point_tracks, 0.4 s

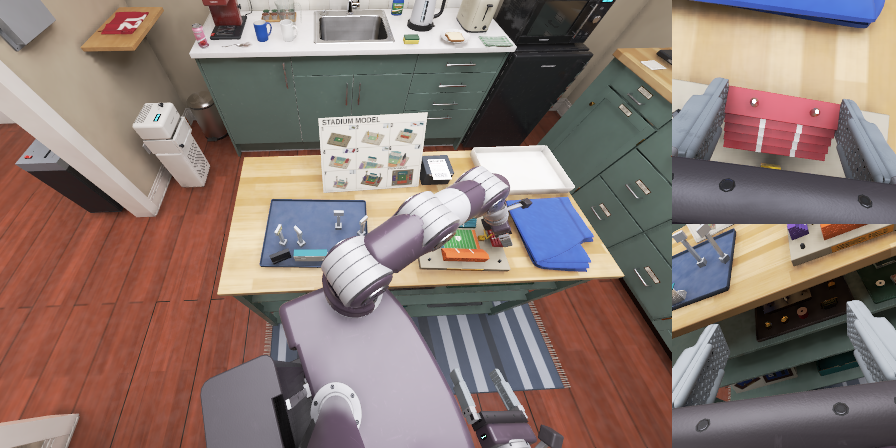R 324 351 572, -7 -59 81, 98 11 16, 94. L 605 31 900, 62 43 66, -3 85 -52, 84. Base. Head 67 60. Camera 864, 0 -51 -86
0: (508.7, 443.4, 0.475)
1: (453.2, 375.4, 0.563)
2: (497.2, 375.7, 0.582)
10: (495.8, 216.9, 0.820)
11: (506.8, 244.4, 0.873)
12: (497.4, 219.5, 0.927)
base: (0.000, 0.000, 0.000)
head: (1.177, 1.045)

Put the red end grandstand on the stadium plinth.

0: (508.7, 443.3, 0.475)
1: (453.3, 375.3, 0.563)
2: (497.1, 375.6, 0.582)
10: (493.7, 217.7, 0.830)
11: (504.7, 243.9, 0.883)
12: (496.2, 221.8, 0.934)
head: (1.175, 1.046)
